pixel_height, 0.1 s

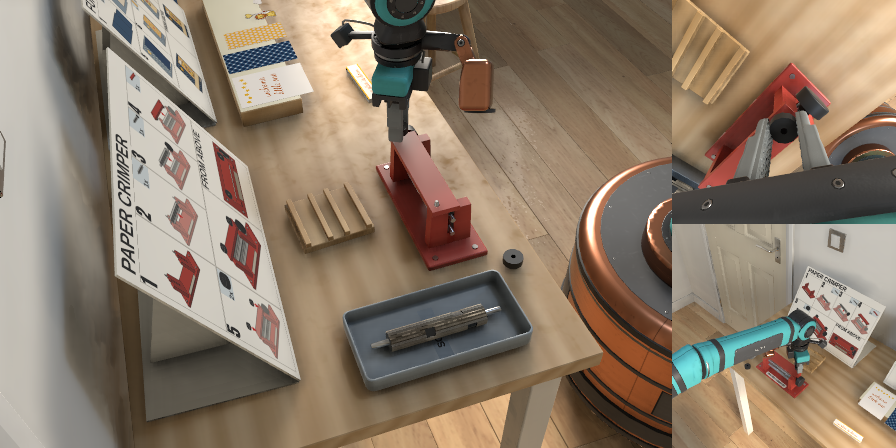R 43 653 821, 0 100 0, 28 0 96, 25. Camera 765, -5 72 69, 100 7 0

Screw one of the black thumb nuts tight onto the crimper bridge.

R397127109500500500491
